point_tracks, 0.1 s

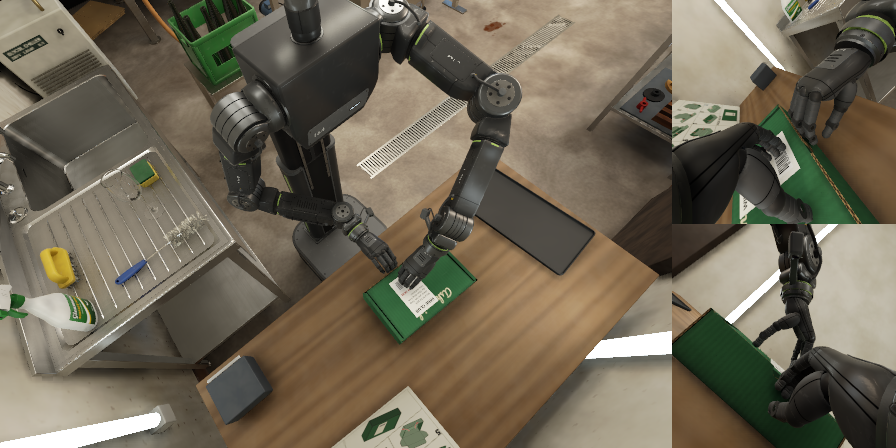R 159 117 914, 53 76 36, 39 16 -91, 12, tips 12 26 104, 17 52 105, 4 49 105, -11 53 102, -23 55 92. L 214 128 869, 15 46 88, 79 -58 17, 68, tips 12 1 104, 17 -80 106, 4 -79 105, -10 -80 102, -23 -80 90. Base. Camera 945, -10 -42 -90
0: (369.4, 232.1, 0.870)
1: (386.6, 261.5, 0.929)
2: (392.7, 264.6, 0.899)
3: (0.012, 0.026, 0.104)
4: (0.017, 0.052, 0.105)
5: (0.004, 0.049, 0.105)
6: (-0.011, 0.053, 0.102)
7: (-0.023, 0.055, 0.092)
10: (415.1, 253.0, 0.764)
11: (423.9, 259.5, 0.877)
12: (400.0, 278.8, 0.862)
13: (0.012, 0.001, 0.104)
14: (0.017, -0.080, 0.106)
15: (0.004, -0.079, 0.105)
16: (-0.010, -0.080, 0.102)
17: (-0.023, -0.080, 0.090)
base: (0.000, 0.000, 0.000)

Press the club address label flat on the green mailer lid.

0: (369.6, 232.5, 0.870)
1: (386.7, 261.9, 0.929)
2: (392.8, 265.1, 0.899)
5: (0.004, 0.051, 0.106)
7: (-0.024, 0.054, 0.092)
10: (412.0, 250.4, 0.772)
11: (421.2, 256.7, 0.884)
12: (397.5, 275.4, 0.871)
13: (0.012, 0.002, 0.104)
14: (0.018, -0.080, 0.106)
15: (0.005, -0.077, 0.105)
16: (-0.010, -0.079, 0.102)
17: (-0.023, -0.081, 0.090)
